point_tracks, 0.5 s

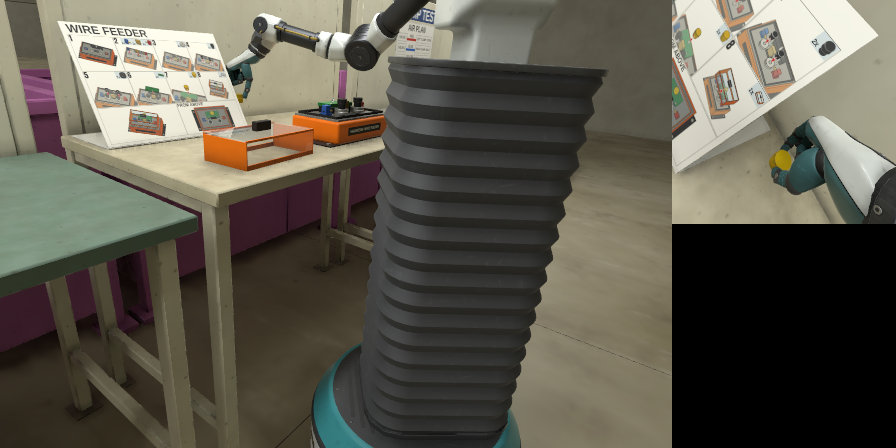R -312 -418 1337, -6 92 39, -99 -9 7, 13, tips 15 28 124, 15 68 125, 7 44 64, -10 41 57, -21 41 52. Base. Camera 1089, 6 -92 -38
0: (236.6, 52.6, 1.290)
1: (242.9, 93.2, 1.336)
2: (232.9, 92.5, 1.338)
3: (0.015, 0.028, 0.124)
4: (0.015, 0.068, 0.125)
5: (0.007, 0.044, 0.064)
6: (-0.010, 0.041, 0.057)
7: (-0.021, 0.041, 0.052)
base: (0.000, 0.000, 0.000)

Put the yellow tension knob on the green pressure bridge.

0: (250.5, 39.7, 1.265)
1: (254.4, 81.3, 1.314)
2: (248.0, 81.1, 1.309)
3: (0.016, 0.045, 0.119)
4: (0.017, 0.052, 0.120)
5: (0.007, 0.045, 0.063)
6: (-0.010, 0.042, 0.057)
7: (-0.021, 0.041, 0.051)
